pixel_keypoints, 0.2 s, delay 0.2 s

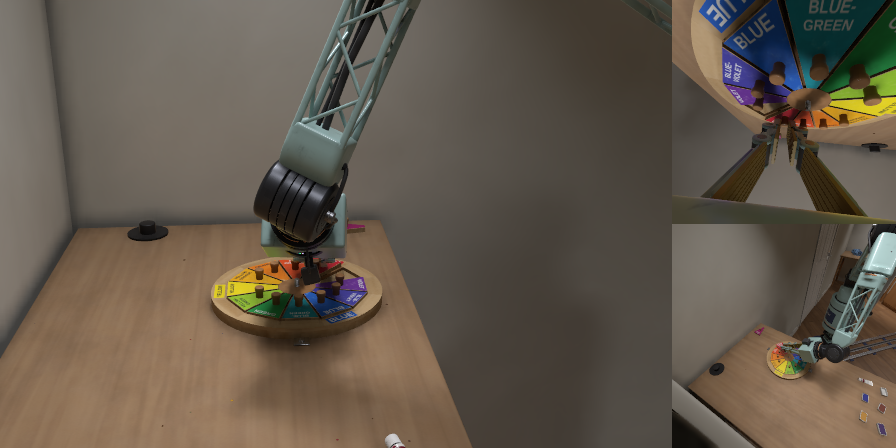R -35 52 1353, 5 25 97, -100 -1 5, 13. Base. Camera 577, 0 -94 -35

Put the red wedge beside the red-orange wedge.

R475515504485546503474544502 B500500500
